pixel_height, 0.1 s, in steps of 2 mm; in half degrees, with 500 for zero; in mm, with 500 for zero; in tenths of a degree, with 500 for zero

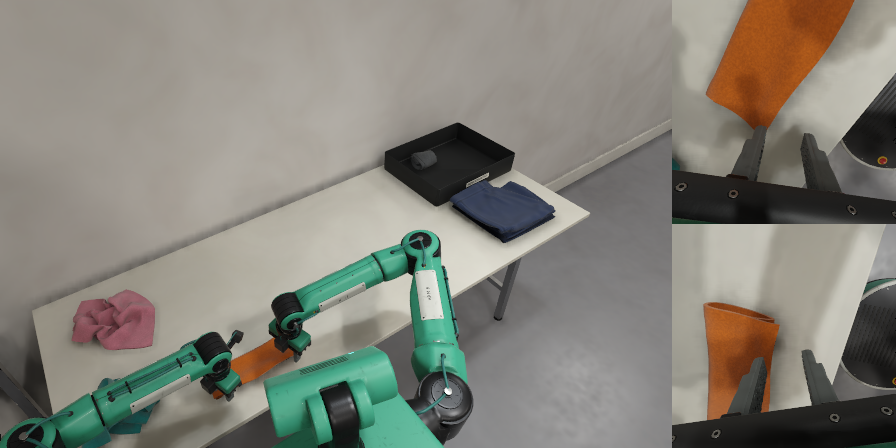R -162 1126 763, -7 99 9, 80 11 -59, 37. L -332 1127 651, -8 99 10, 80 13 -58, 37. Base. Camera 2039, -2 65 76, 100 3 0

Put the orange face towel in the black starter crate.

R287348457499481498500 L221386457499481498502
